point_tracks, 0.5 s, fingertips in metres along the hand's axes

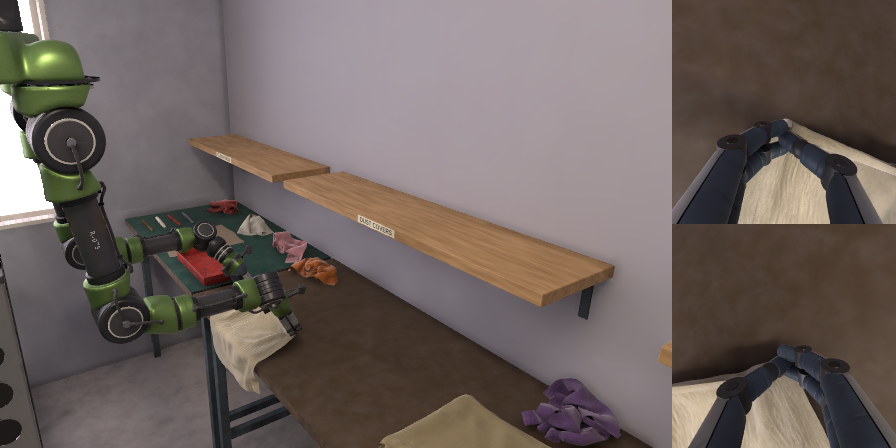R -119 291 1481, 34 73 59, 39 46 -80, 0, tips 0 -1 145, 12 2 146, -12 5 147. L -270 216 1695, 42 77 48, 69 7 -72, 0, tips 0 3 143, 12 -5 147, -12 -1 144. Base. Camera 1607, 0 -94 -33
0: (275.5, 298.7, 1.410)
1: (291.6, 324.1, 1.489)
2: (293.9, 328.5, 1.473)
3 thumb: (0.000, -0.001, 0.145)
4 index: (0.012, 0.002, 0.146)
5 middle: (-0.012, 0.005, 0.147)
10: (232.1, 262.4, 1.637)
11: (253.0, 290.3, 1.687)
12: (249.4, 289.3, 1.702)
13 thumb: (0.000, 0.003, 0.143)
14 index: (0.012, -0.005, 0.147)
15 middle: (-0.012, -0.001, 0.144)
base: (0.000, 0.000, 0.000)

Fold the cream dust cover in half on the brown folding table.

0: (276.2, 298.6, 1.412)
1: (292.3, 323.8, 1.491)
2: (294.7, 328.3, 1.474)
3 thumb: (0.000, 0.022, 0.130)
4 index: (0.012, -0.015, 0.137)
5 middle: (-0.012, -0.015, 0.136)
10: (232.7, 262.4, 1.638)
11: (253.7, 290.2, 1.688)
12: (250.2, 289.2, 1.703)
13 thumb: (0.000, -0.017, 0.131)
14 index: (0.012, 0.016, 0.136)
15 middle: (-0.012, 0.011, 0.137)
